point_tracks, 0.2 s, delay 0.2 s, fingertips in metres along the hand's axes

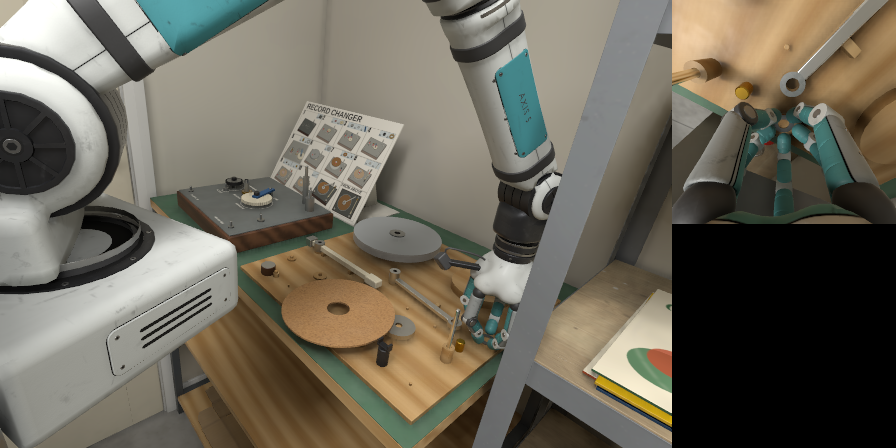R 255 182 651, -8 91 41, 93 -8 37, 22, tips 0 -19 146, 18 -6 146, 11 15 146, -11 16 146, -18 -6 146. Base. Camera 436, 8 -91 -41
0: (506.6, 270.4, 0.602)
1: (477.9, 334.6, 0.643)
2: (497.5, 329.9, 0.659)
3 thumb: (0.000, -0.019, 0.146)
4 index: (0.018, -0.006, 0.146)
5 middle: (0.011, 0.015, 0.146)
6 ring: (-0.011, 0.016, 0.146)
7 little: (-0.018, -0.006, 0.146)
base: (0.000, 0.000, 0.000)

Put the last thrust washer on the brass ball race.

0: (505.9, 272.2, 0.603)
1: (480.8, 335.4, 0.647)
2: (493.7, 332.3, 0.657)
3 thumb: (0.000, -0.011, 0.145)
4 index: (0.008, -0.003, 0.144)
5 middle: (0.005, 0.007, 0.144)
6 ring: (-0.005, 0.007, 0.144)
7 little: (-0.008, -0.003, 0.144)
